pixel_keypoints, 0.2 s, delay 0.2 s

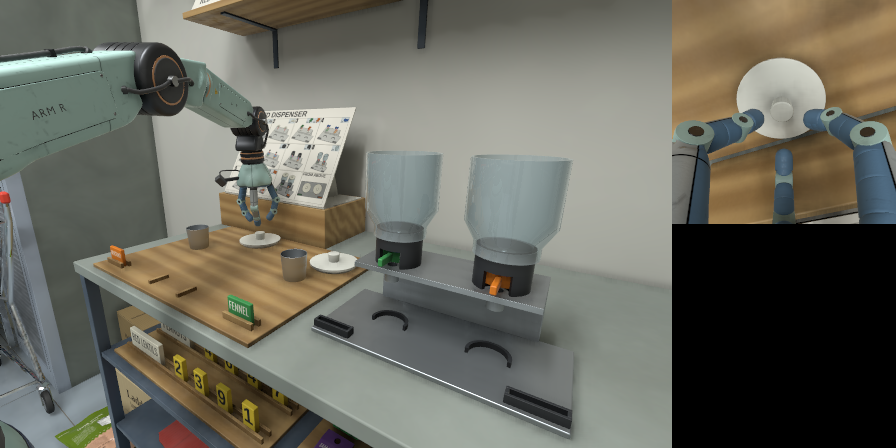R -211 -18 930, 3 95 32, -9 -32 94, 42, tips 0 -29 147, 25 14 147, -25 15 147. Base. Camera 311, 0 -96 -26

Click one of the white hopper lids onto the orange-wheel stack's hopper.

R418433504421504499424492507t500500500i500500500m500500500
